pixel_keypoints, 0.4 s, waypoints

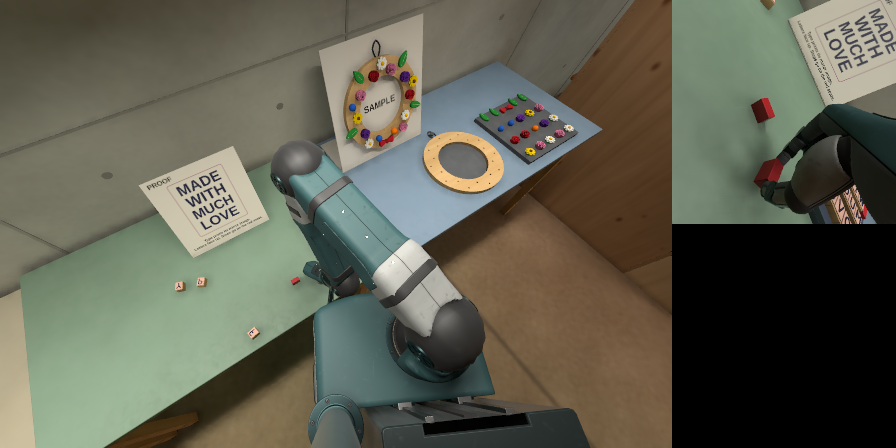R -57 175 948, 11 31 94, -85 -46 25, 12, tips 15 28 124, 15 66 125, 6 43 72. Base. Camera 945, 0 -49 -87

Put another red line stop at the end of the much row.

R476542471485556476480550473t501513497i502488497m500500495 B500500500
